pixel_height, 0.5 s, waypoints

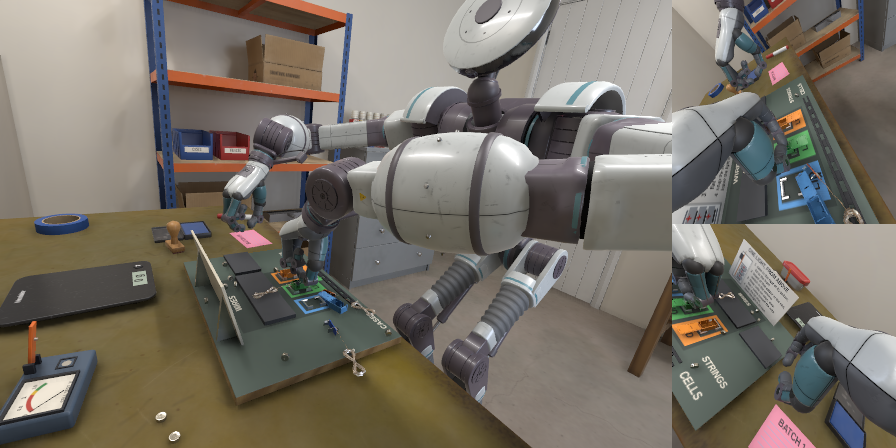R -204 285 771, 0 100 0, -54 0 -84, 3, tips 24 41 133, 27 75 136, 9 54 93. L -43 321 593, -1 100 1, 65 1 -76, 0, tips 23 -49 133, 28 -65 136, 9 -56 79. Base. Camera 357, 3 31 95, 100 -9 0

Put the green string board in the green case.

R244228071500500500499t500500500i500500499m500500500 L301282031500500500500t506482490i504518488m500500500 B501500500
